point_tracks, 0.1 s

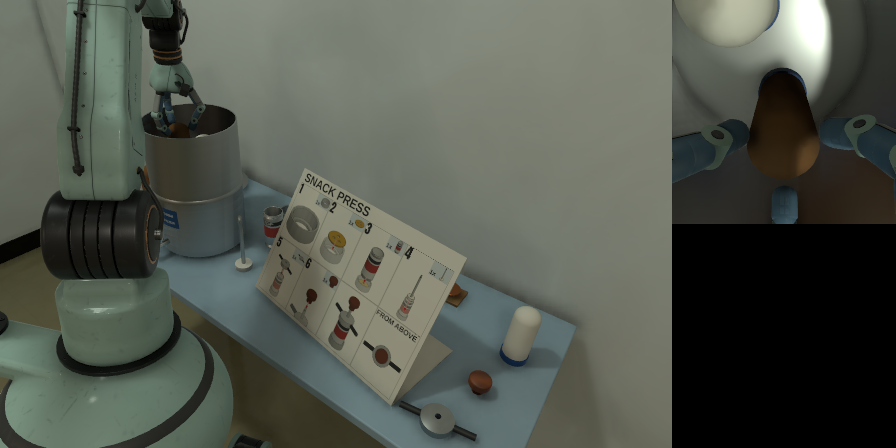R -381 -239 1089, -8 80 59, -99 -2 -11, 52, tips 0 -33 146, 30 16 146, -29 17 146. Base. Camera 727, 4 -83 -56
0: (169.4, 73.4, 1.018)
1: (191.5, 124.0, 1.093)
2: (160.6, 122.7, 1.085)
3: (0.000, -0.033, 0.146)
4: (0.030, 0.016, 0.146)
5: (-0.029, 0.017, 0.146)
base: (0.000, 0.000, 0.000)

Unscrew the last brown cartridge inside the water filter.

0: (169.4, 73.9, 1.018)
1: (188.5, 127.5, 1.079)
2: (163.9, 120.0, 1.100)
3: (0.000, -0.034, 0.146)
4: (0.030, 0.017, 0.146)
5: (-0.030, 0.018, 0.146)
